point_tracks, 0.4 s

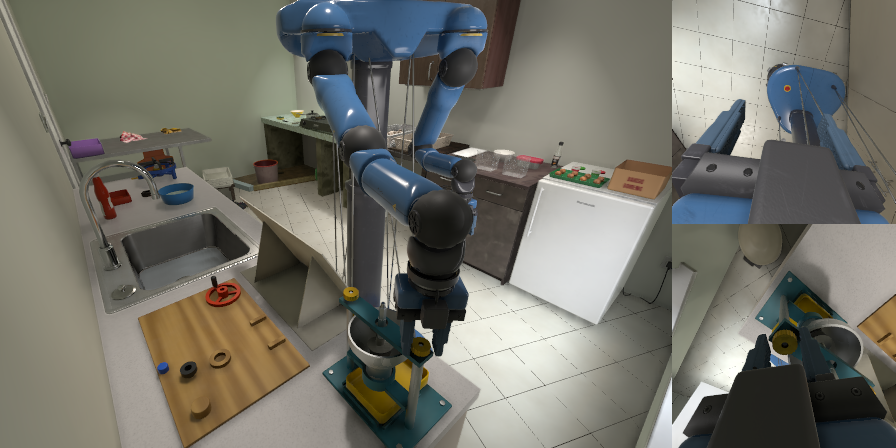R 137 192 510, 2 89 46, -100 -1 5, 39. L 430 32 1128, 4 93 37, -96 15 -25, 94. Base. Camera 634, -2 -89 -46
0: (429.6, 282.9, 0.454)
1: (439.4, 343.4, 0.509)
2: (401.8, 342.5, 0.511)
10: (460.0, 199.7, 1.083)
11: (442.5, 234.5, 1.114)
12: (470.1, 229.6, 1.143)
base: (0.000, 0.000, 0.000)

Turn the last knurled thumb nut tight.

0: (429.2, 282.9, 0.454)
1: (429.0, 332.2, 0.529)
2: (410.9, 354.7, 0.490)
10: (460.0, 199.7, 1.083)
11: (442.4, 234.5, 1.114)
12: (470.1, 229.6, 1.143)
